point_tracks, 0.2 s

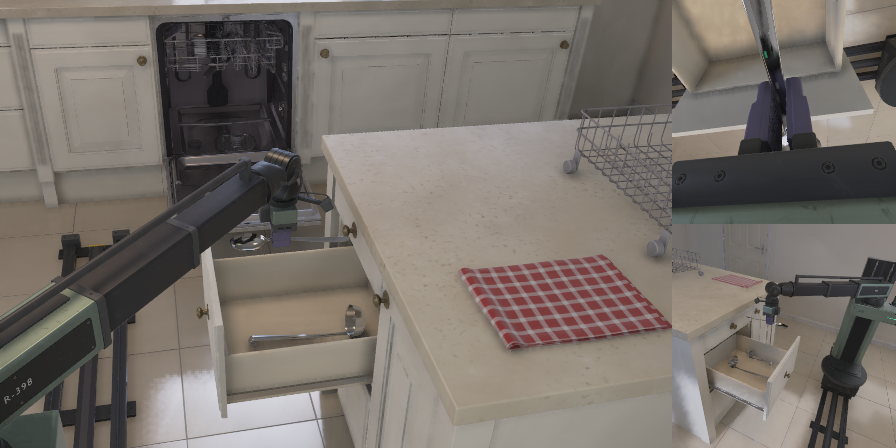R -123 34 1588, -6 84 54, 23 54 -81, 9. Base. Camera 1274, 5 -84 -55
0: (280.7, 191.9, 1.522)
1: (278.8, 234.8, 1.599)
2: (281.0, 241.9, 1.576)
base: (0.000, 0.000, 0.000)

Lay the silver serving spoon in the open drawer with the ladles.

0: (280.7, 203.1, 1.537)
1: (279.1, 246.1, 1.611)
2: (280.6, 251.2, 1.595)
